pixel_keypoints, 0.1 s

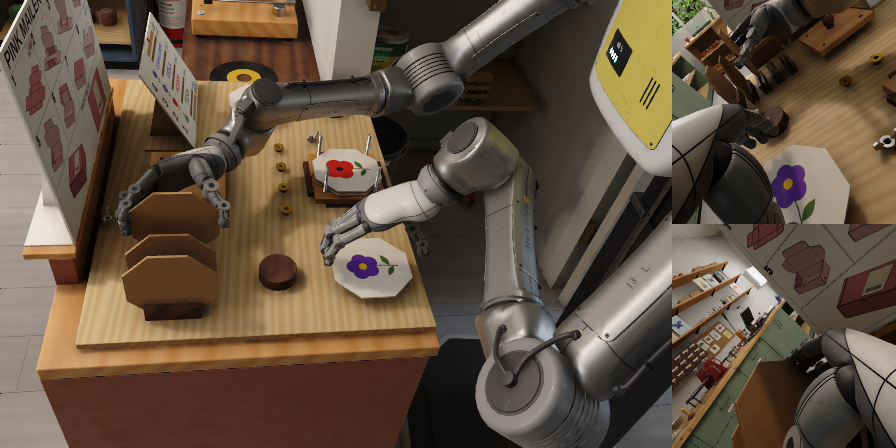R -229 -7 847, 11 79 -60, -99 1 -17, 104, tips 8 -17 129, 25 120 131, 7 119 132, -12 119 128. L 61 41 937, -11 71 69, 98 -2 18, 104, tips 7 25 126, 25 -128 125, 7 -127 126, -11 -129 122. Base. Camera 735, 11 -72 -69

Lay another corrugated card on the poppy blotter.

R364365497406465514318466515t499505501i500493503m500498500r501498501 L551452500575536500499539500t500501499m500500500r500500500
